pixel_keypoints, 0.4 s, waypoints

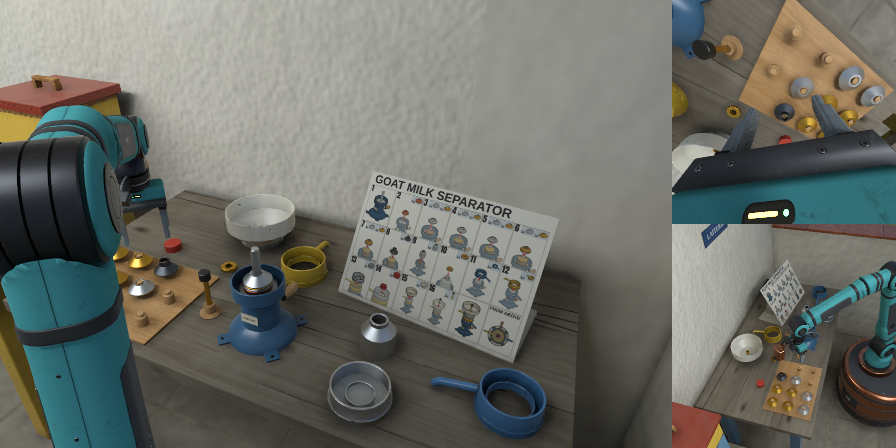R -416 25 1064, 1 87 50, -93 19 -31, 74. Camera 724, 0 -87 -50

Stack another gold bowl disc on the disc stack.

R262485591295544585253557587
